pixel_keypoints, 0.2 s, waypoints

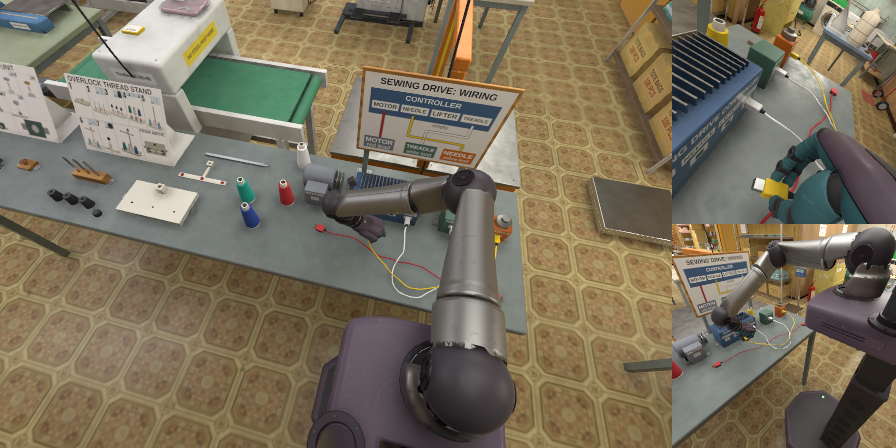R 118 27 995, 4 34 94, 97 21 -12, 13, tips 14 31 124, 23 57 126, 6 61 124, -10 42 56, -22 42 51. Base. Camera 952, 0 -50 -86

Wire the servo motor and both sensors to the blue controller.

R536489503531508502536510503t505524491i497484494m499492497r500500501l501499501
